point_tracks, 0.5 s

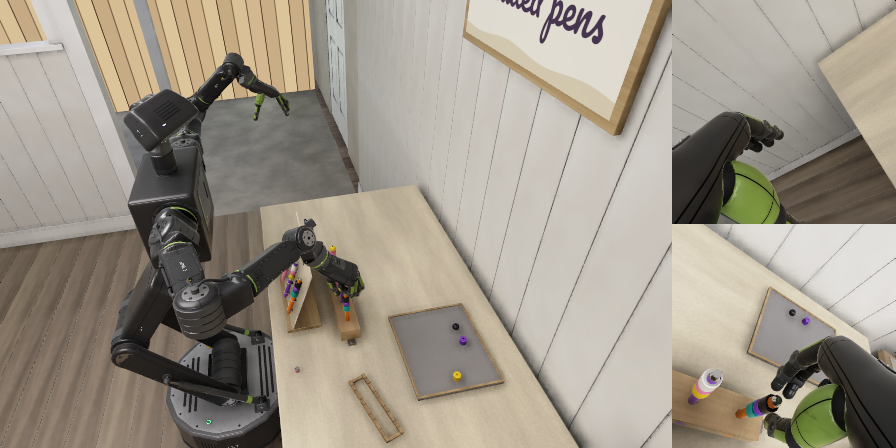R 23 183 1191, 4 79 61, 100 -2 -3, 22, tips 15 28 124, 24 65 125, 7 65 125, -10 40 66, -22 39 60. L -242 -408 1652, 5 79 62, -96 21 -20, 96, tips 15 12 123, 21 -106 124, 4 -106 125, -13 -107 122, -28 -104 102. Base. Camera 1035, -5 -79 -62
0: (342.5, 257.7, 1.118)
1: (336.0, 290.9, 1.192)
2: (351.4, 290.6, 1.191)
3: (0.015, 0.028, 0.124)
4: (0.024, 0.065, 0.125)
5: (0.007, 0.065, 0.125)
6: (-0.010, 0.040, 0.066)
7: (-0.022, 0.039, 0.060)
10: (265.7, 82.5, 1.578)
11: (254.9, 116.6, 1.641)
12: (285.5, 111.5, 1.664)
13: (0.015, 0.012, 0.123)
14: (0.021, -0.106, 0.124)
15: (0.004, -0.106, 0.125)
16: (-0.013, -0.107, 0.122)
17: (-0.028, -0.104, 0.102)
base: (0.000, 0.000, 0.000)

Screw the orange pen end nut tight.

0: (343.5, 257.9, 1.119)
1: (338.8, 290.9, 1.193)
2: (350.3, 290.7, 1.192)
3: (0.015, 0.033, 0.124)
4: (0.024, 0.060, 0.125)
5: (0.007, 0.060, 0.125)
10: (265.9, 82.6, 1.579)
11: (255.1, 116.6, 1.642)
12: (285.6, 111.5, 1.665)
